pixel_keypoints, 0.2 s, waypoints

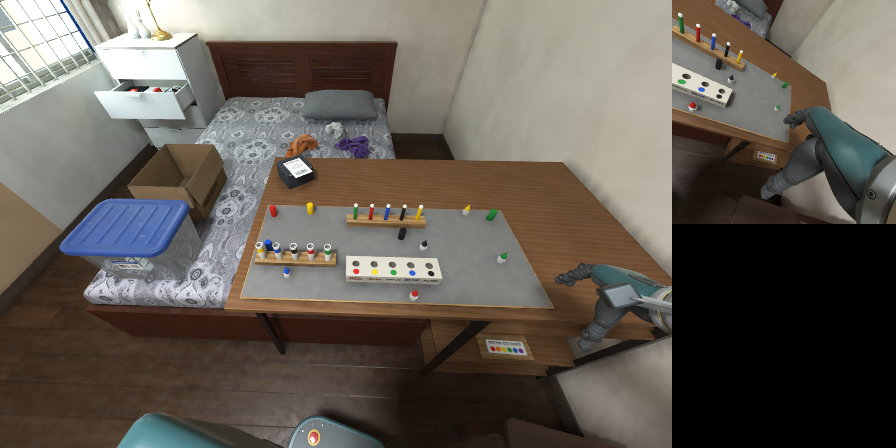R 411 146 436, 0 66 75, 30 -72 63, 96, tips 15 -12 123, 23 106 124, 6 106 125, -10 40 66, -21 39 60. Base. Camera 1486, -1 -66 -75

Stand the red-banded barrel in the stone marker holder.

R797571503746675502727581502t500500500i499500500m499500500r500500500l500500500 B541535558
